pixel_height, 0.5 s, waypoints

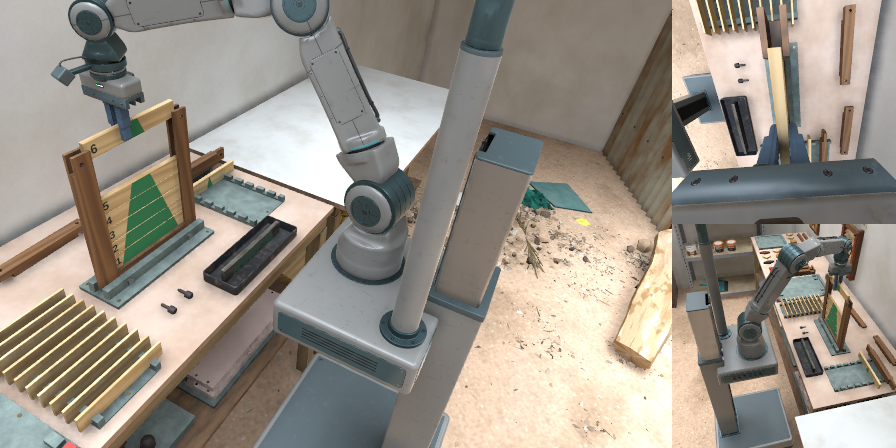R -386 470 876, 2 100 4, -89 0 46, 11. Base. Camera 827, 6 60 80, 99 -10 0

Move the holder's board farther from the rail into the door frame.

R123152312498500500489 B500500500
